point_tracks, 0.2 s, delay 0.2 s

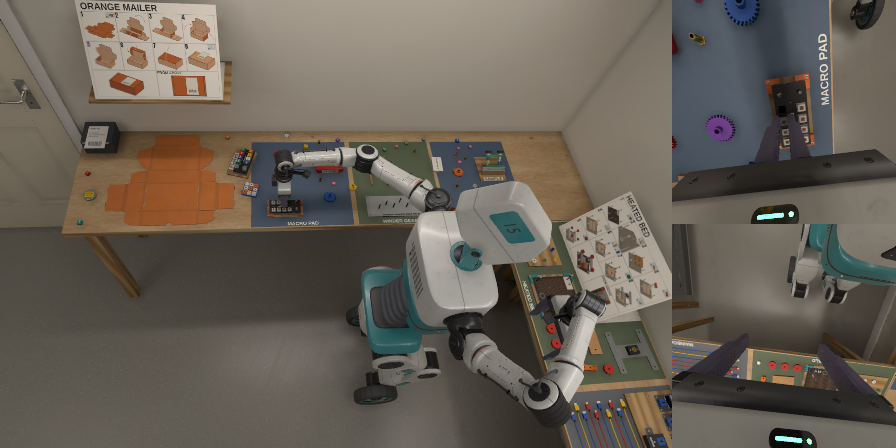R 631 339 1423, -10 50 86, -8 -86 50, 128. L -208 -92 1849, -10 51 85, 9 86 -50, 14. Base. Camera 2394, 10 -51 -86
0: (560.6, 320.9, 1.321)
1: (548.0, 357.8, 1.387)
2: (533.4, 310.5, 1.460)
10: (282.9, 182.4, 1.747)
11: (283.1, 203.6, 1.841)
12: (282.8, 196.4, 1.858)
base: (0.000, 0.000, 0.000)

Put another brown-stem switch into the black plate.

0: (560.5, 320.9, 1.321)
1: (548.0, 357.9, 1.387)
2: (533.4, 310.5, 1.460)
10: (282.9, 181.9, 1.744)
11: (283.1, 204.8, 1.834)
12: (282.8, 194.5, 1.859)
